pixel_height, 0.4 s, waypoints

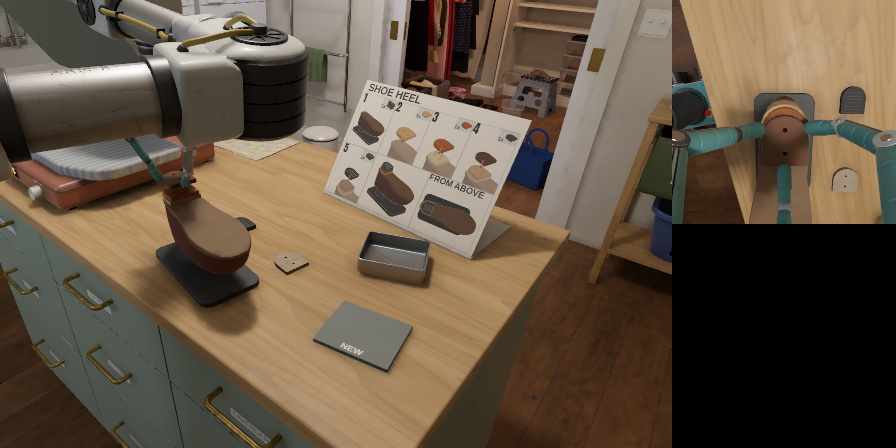R -283 374 793, 0 100 0, 98 0 20, 47, tips 0 -29 199, 27 15 199, -26 16 199. Base. Camera 543, 2 51 86, 100 -4 0

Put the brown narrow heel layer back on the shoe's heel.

R176179161500501500485t500515496i480487494m519488494 B500500500
